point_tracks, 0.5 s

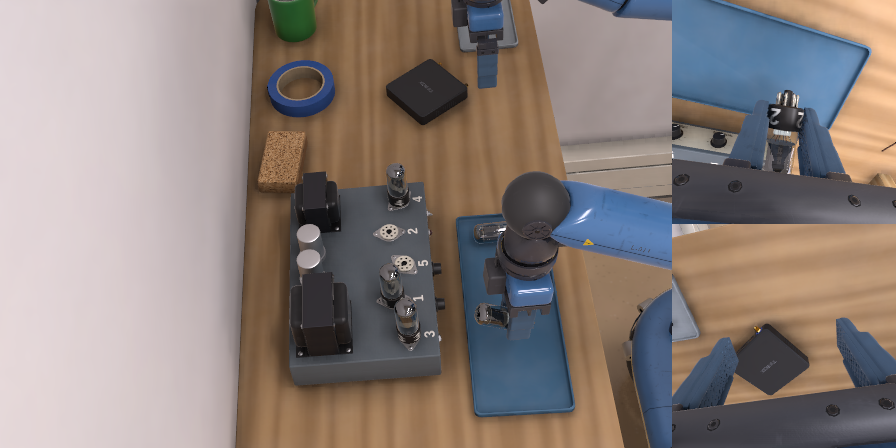R 229 -259 1577, 12 61 78, 2 79 -62, 94. L 230 121 1304, 4 63 77, 9 77 -63, 31. Camera 1217, -11 -61 -78
0: (482.2, -5.1, 1.483)
1: (478.4, 31.3, 1.612)
2: (486.6, 81.6, 1.542)
10: (524.6, 260.4, 1.211)
11: (518.5, 333.5, 1.288)
12: (510.7, 300.9, 1.320)

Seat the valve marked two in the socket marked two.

0: (482.8, -5.6, 1.483)
1: (478.9, 30.9, 1.612)
2: (487.1, 81.2, 1.542)
10: (502.4, 180.0, 1.282)
11: (460.3, 249.7, 1.351)
12: (454.4, 226.2, 1.377)
